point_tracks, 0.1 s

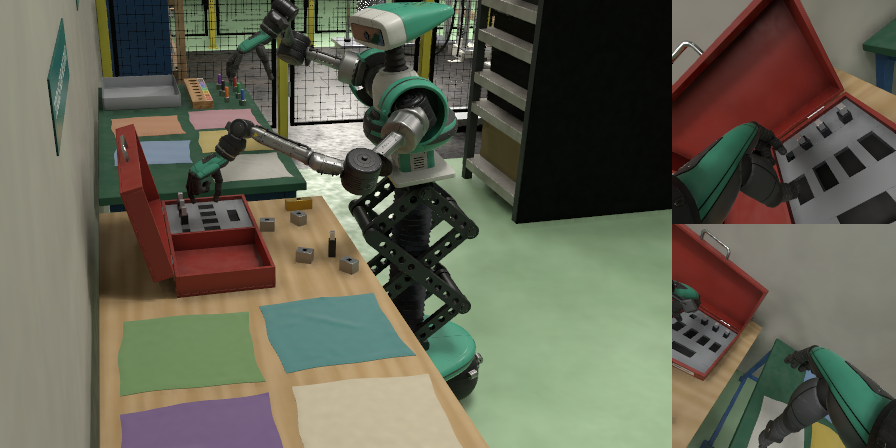R -252 -436 2359, -2 91 41, -98 6 -19, 96, tips 15 -12 123, 21 106 124, 4 106 125, -13 107 122, -28 104 102. L -354 -69 2143, -3 91 42, 97 -8 25, 27, tips 15 -18 125, 15 -75 126, 6 -44 74, -10 -40 66, -21 -39 59. Base. Camera 951, 2 -91 -41
0: (249.2, 35.0, 2.310)
1: (269.6, 75.4, 2.370)
2: (230.4, 76.4, 2.349)
3: (0.015, -0.012, 0.123)
4: (0.021, 0.106, 0.124)
5: (0.004, 0.106, 0.125)
6: (-0.013, 0.107, 0.122)
7: (-0.028, 0.104, 0.102)
10: (201.9, 155.2, 2.093)
11: (212.3, 196.7, 2.149)
12: (194.7, 197.9, 2.137)
13: (0.015, -0.018, 0.125)
14: (0.015, -0.075, 0.126)
15: (0.006, -0.044, 0.074)
16: (-0.010, -0.040, 0.066)
17: (-0.021, -0.039, 0.059)
base: (0.000, 0.000, 0.000)

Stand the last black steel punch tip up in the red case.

0: (249.2, 35.0, 2.310)
1: (269.6, 75.4, 2.370)
2: (230.4, 76.3, 2.349)
10: (221.0, 157.7, 2.083)
11: (231.4, 199.4, 2.138)
12: (213.8, 200.4, 2.129)
16: (-0.010, -0.040, 0.065)
17: (-0.021, -0.039, 0.060)
